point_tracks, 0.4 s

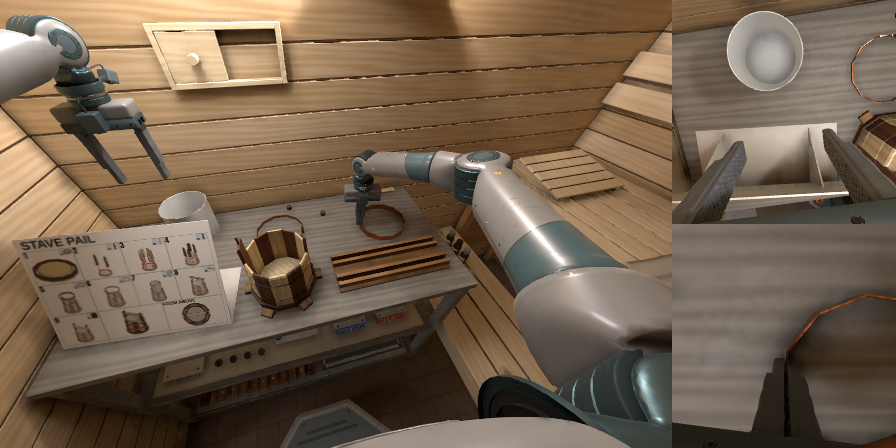R 94 -12 905, 0 71 70, 100 -4 5, 2. L -484 -123 562, 0 71 70, 97 -17 17, 88. Base. Camera 1509, 0 -71 -71
0: (360.7, 196.4, 0.821)
1: (355.5, 220.1, 0.904)
2: (360.9, 219.9, 0.906)
10: (107.8, 125.4, 0.477)
11: (165.6, 171.3, 0.571)
12: (117.6, 176.9, 0.552)
base: (0.000, 0.000, 0.000)

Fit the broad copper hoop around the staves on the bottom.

0: (360.8, 195.3, 0.817)
1: (355.8, 219.2, 0.901)
2: (360.7, 219.0, 0.902)
10: (108.8, 127.7, 0.474)
11: (165.1, 173.6, 0.567)
12: (120.1, 178.9, 0.550)
